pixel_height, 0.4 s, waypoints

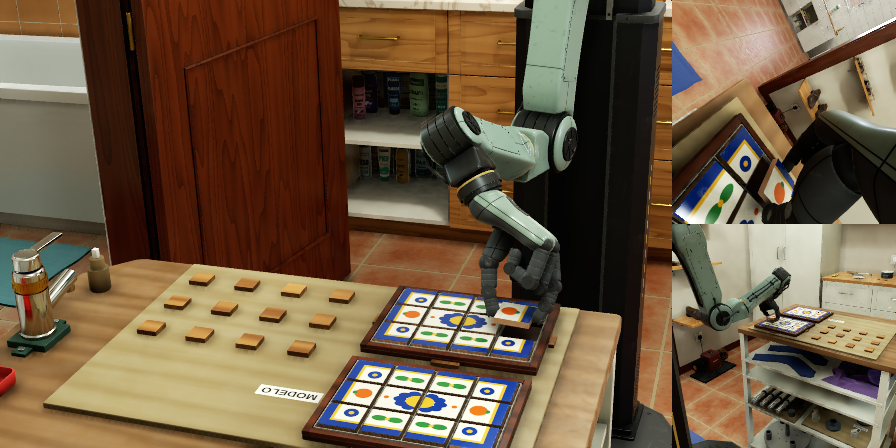R 222 734 1403, -17 90 -40, 93 2 -36, 29, tips 20 23 148, 19 87 150, 8 54 76, -14 51 67. Camera 790, -2 39 92, 100 5 0

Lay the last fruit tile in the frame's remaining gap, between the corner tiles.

R521309054500496499485t500510499i501490498m500500500r500500500
